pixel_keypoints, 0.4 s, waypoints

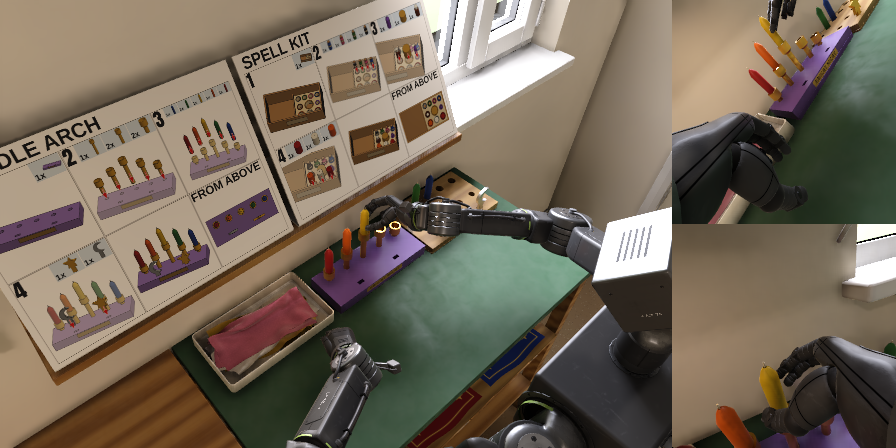R 77 -10 1299, -80 44 41, -5 -73 68, 33, tips 13 17 104, 20 62 105, 5 62 105, -8 34 55, -18 33 50. L 19 274 1157, -4 57 82, 23 81 -55, 38, tips 13 -14 105, 18 -64 105, 3 -64 105, -10 -65 102, -23 -67 92. Base. Camera 1091, 0 -70 -72

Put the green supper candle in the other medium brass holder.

R586449491542495493540474490t500500500i500500500m500500500r500500500l500500500 L511658500511715498505672501t500500500i500500500m500500500r500501500l500500500 B500500500
